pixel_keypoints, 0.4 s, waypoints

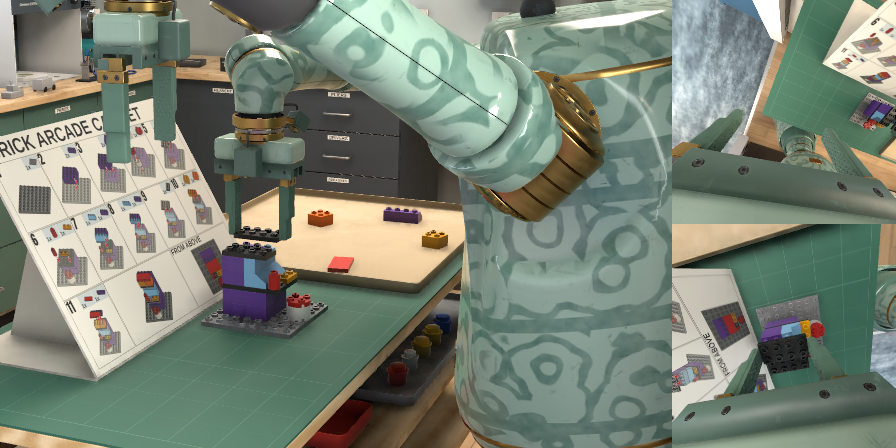R -101 5 1491, -1 97 24, 93 10 -36, 63. L -186 -82 1077, -1 97 25, 20 -24 95, 110. Base. Camera 499, 1 -97 -25

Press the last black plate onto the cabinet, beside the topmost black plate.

R422382501399510501448519503 L303183500 B500500500
